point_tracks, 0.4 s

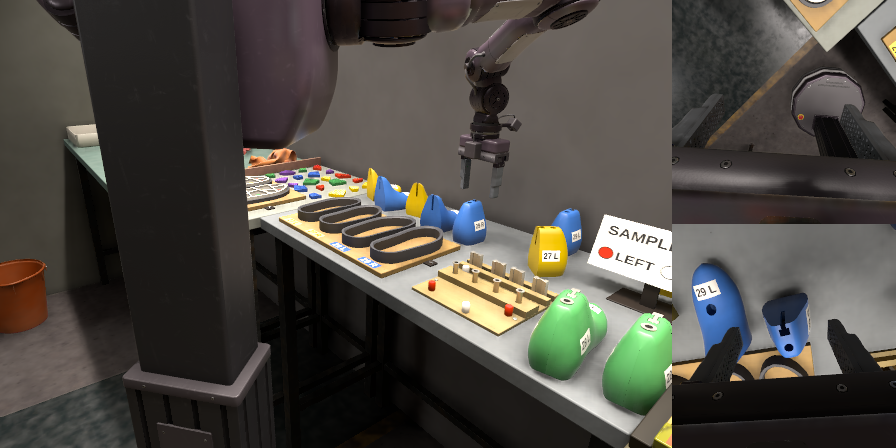R 341 -85 1083, 1 93 36, 51 30 -80, 80. L -396 -318 1136, 0 94 35, 97 8 -22, 110. Base. Camera 430, 0 -94 -35
0: (483.5, 136.6, 1.040)
1: (462.5, 182.3, 1.123)
2: (494.7, 192.3, 1.043)
10: (170.2, 44.0, 1.094)
11: (200.1, 96.0, 1.122)
12: (153.5, 95.1, 1.150)
base: (0.000, 0.000, 0.000)

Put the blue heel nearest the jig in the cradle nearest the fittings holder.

0: (480.5, 137.4, 1.035)
1: (456.3, 184.1, 1.111)
2: (495.0, 192.3, 1.045)
10: (170.2, 44.4, 1.094)
11: (200.1, 96.5, 1.122)
12: (153.4, 95.6, 1.151)
